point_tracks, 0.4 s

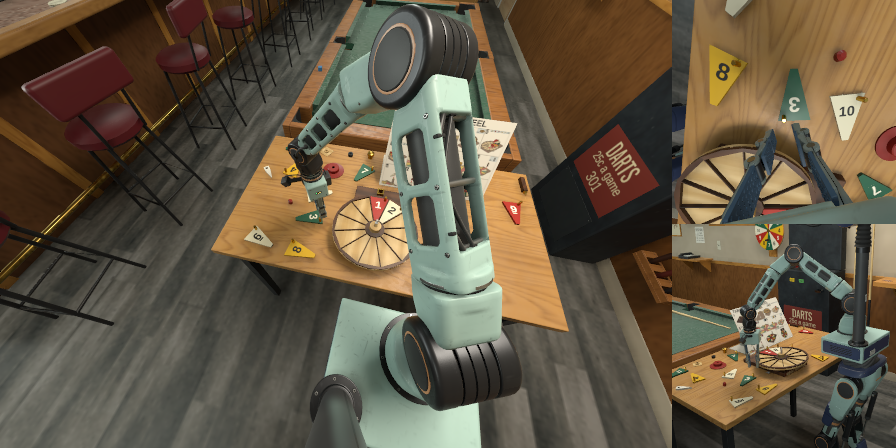R -54 -53 805, 8 50 86, -34 -80 49, 30. Base. Camera 750, 0 -52 -86
0: (314.5, 187.1, 0.702)
1: (322.1, 213.7, 0.793)
2: (317.8, 203.1, 0.818)
base: (0.000, 0.000, 0.000)

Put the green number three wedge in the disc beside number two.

0: (314.7, 188.8, 0.716)
1: (318.8, 215.7, 0.806)
2: (316.0, 204.7, 0.831)
